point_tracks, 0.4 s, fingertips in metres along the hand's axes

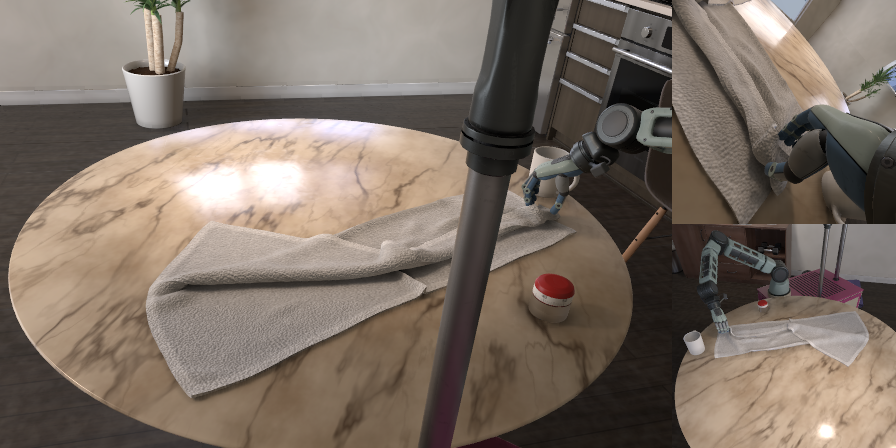R 420 -38 1211, -6 86 50, -85 -31 43, 34, tips 13 16 104, 17 62 105, 3 63 105, -11 62 103, -24 64 92. Camera 1337, 5 -86 -50
0: (555.9, 149.7, 1.151)
1: (554.7, 208.1, 1.200)
2: (528.3, 200.3, 1.223)
3 thumb: (0.013, 0.016, 0.104)
4 index: (0.017, 0.062, 0.105)
5 middle: (0.003, 0.063, 0.105)
6 ring: (-0.011, 0.062, 0.103)
7 little: (-0.024, 0.064, 0.092)

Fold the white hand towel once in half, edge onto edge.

0: (542.7, 128.0, 1.122)
1: (541.8, 188.6, 1.171)
2: (515.3, 181.0, 1.194)
4 index: (0.017, 0.063, 0.105)
5 middle: (0.003, 0.062, 0.105)
6 ring: (-0.011, 0.063, 0.103)
7 little: (-0.023, 0.064, 0.091)
